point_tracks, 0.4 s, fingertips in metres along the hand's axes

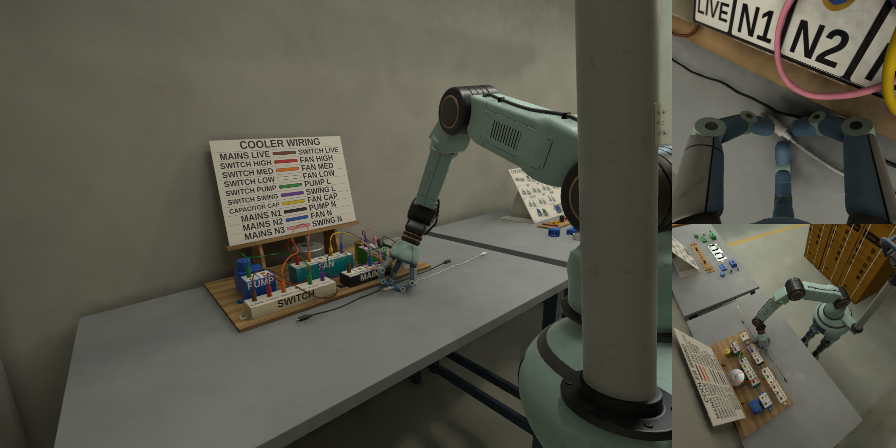R 164 194 1021, -38 92 1, 83 34 44, 21, tips 0 -20 133, 16 8 132, -16 8 132. Base. Camera 1227, -6 -97 -22
0: (404.8, 250.7, 1.019)
1: (384.2, 285.7, 1.012)
2: (394.7, 289.1, 1.030)
3 thumb: (0.000, -0.020, 0.133)
4 index: (0.016, 0.008, 0.132)
5 middle: (-0.016, 0.008, 0.132)
base: (0.000, 0.000, 0.000)

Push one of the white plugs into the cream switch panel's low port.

0: (404.6, 252.2, 1.020)
1: (385.1, 287.5, 1.014)
2: (393.5, 290.3, 1.029)
3 thumb: (0.000, -0.015, 0.133)
4 index: (0.012, 0.007, 0.133)
5 middle: (-0.012, 0.007, 0.133)
